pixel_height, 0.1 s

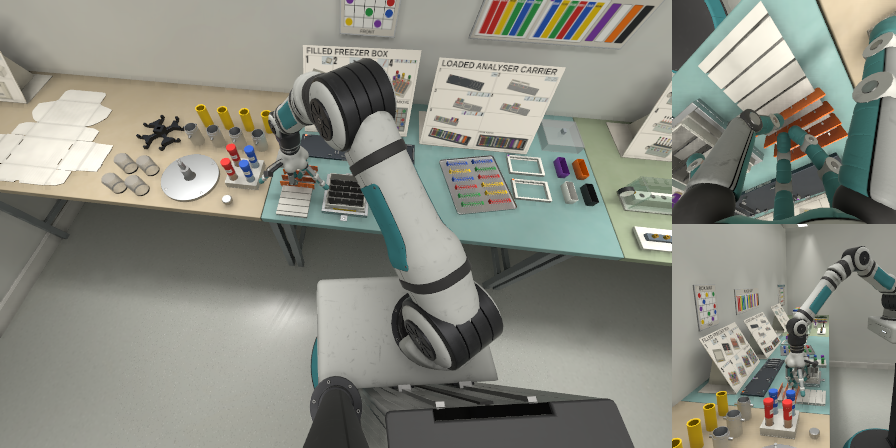R -137 791 581, 0 100 0, 11 0 99, 12, tips 0 -14 147, 113 -36 129, 8 12 147, -8 11 146, -111 -36 131. Base. Camera 855, 0 89 45, 100 0 0

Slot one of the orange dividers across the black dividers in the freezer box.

R295178057500500500501t500500500i500500500m500500500r500500501l497499497 B500500500
